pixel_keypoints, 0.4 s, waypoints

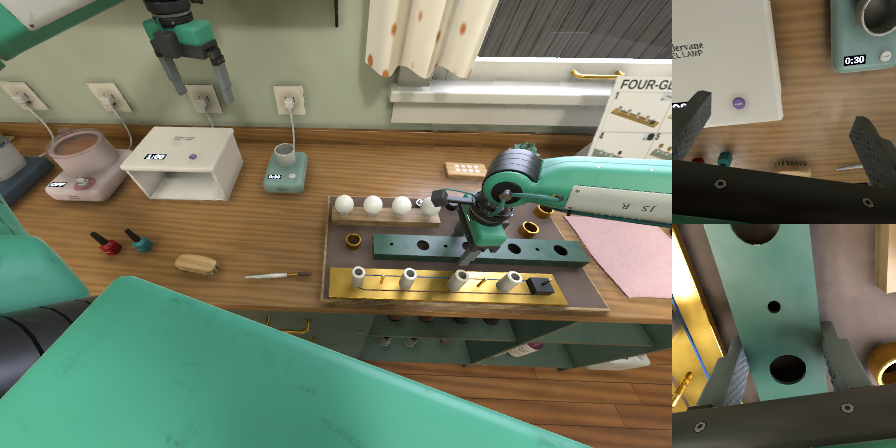R 279 55 562, 0 61 79, 4 -79 61, 54. L -282 -281 533, 0 61 79, 95 25 -20, 110. Base. Camera 1368, 0 -61 -79

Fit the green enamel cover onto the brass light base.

R654471456631545468623508459 L341197501394309501343295501 B500500500
